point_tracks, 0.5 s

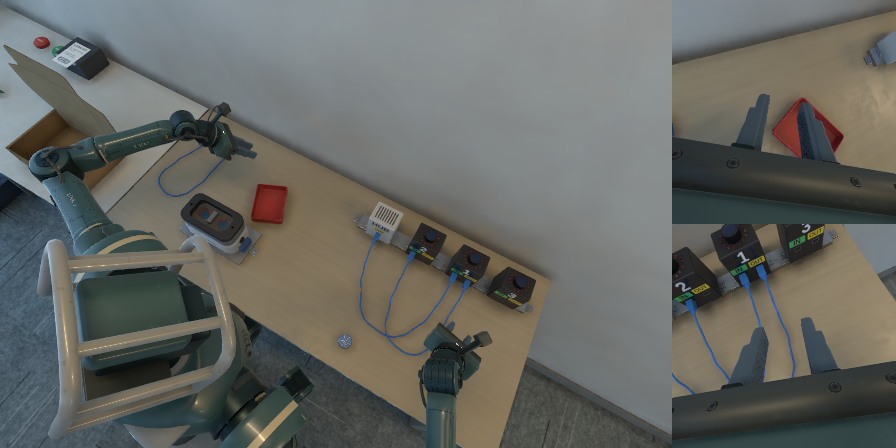R 290 259 886, 44 -13 89, 73 62 -28, 36. L -256 -220 1121, 64 15 75, 42 75 -51, 30. Base. Camera 1889, 5 -45 -89
0: (449.0, 355.0, 0.779)
1: (448.1, 324.5, 0.894)
2: (467.5, 341.1, 0.878)
10: (213.6, 136.1, 1.030)
11: (251.7, 154.8, 1.108)
12: (246.5, 143.9, 1.134)
base: (0.000, 0.000, 0.000)

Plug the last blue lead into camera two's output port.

0: (449.0, 354.9, 0.779)
1: (448.1, 324.4, 0.894)
2: (467.5, 341.0, 0.878)
10: (199.5, 146.6, 1.070)
11: (234.5, 155.7, 1.167)
12: (224.9, 146.1, 1.183)
